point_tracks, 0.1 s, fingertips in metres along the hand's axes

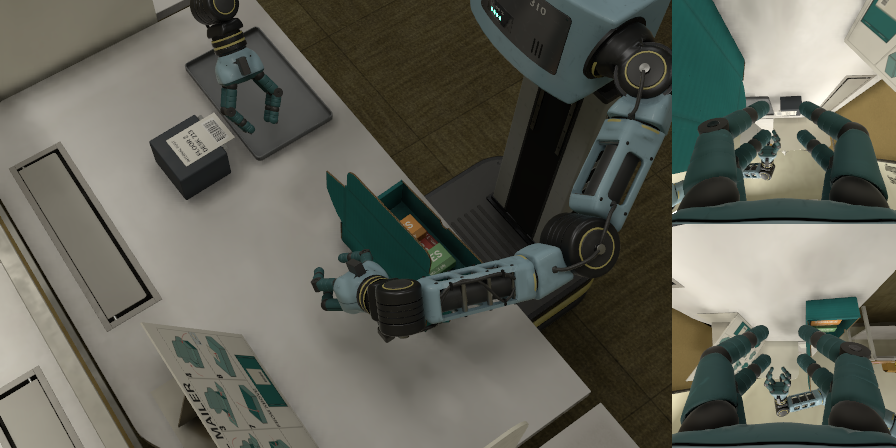R -142 -189 1669, 33 89 30, 88 -41 25, 30, tips 18 -24 131, 19 23 131, -19 23 131, -19 -23 131. L 2 83 1483, -40 -15 90, -83 48 -29, 30, tips 19 23 131, 19 -23 131, -19 -23 131, -19 23 131. Base. Camera 2316, -2 -49 -87
0: (234.0, 57.6, 1.633)
1: (245.2, 125.0, 1.663)
2: (269.8, 114.7, 1.676)
3 thumb: (0.018, -0.024, 0.131)
4 index: (0.019, 0.023, 0.131)
5 middle: (-0.019, 0.023, 0.131)
6 ring: (-0.019, -0.023, 0.131)
10: (368.4, 290.6, 1.375)
11: (323.5, 281.9, 1.476)
12: (348.9, 266.7, 1.490)
13 thumb: (0.019, 0.023, 0.131)
14 index: (0.019, -0.023, 0.131)
15 middle: (-0.019, -0.023, 0.131)
16 ring: (-0.019, 0.023, 0.131)
base: (0.000, 0.000, 0.000)

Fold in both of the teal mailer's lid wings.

0: (233.1, 57.5, 1.634)
1: (244.2, 124.9, 1.664)
2: (269.0, 114.5, 1.677)
6 ring: (-0.019, -0.024, 0.131)
10: (367.2, 290.1, 1.375)
11: (322.4, 281.4, 1.477)
12: (347.8, 266.3, 1.491)
14 index: (0.019, -0.023, 0.132)
base: (-0.003, 0.005, 0.005)
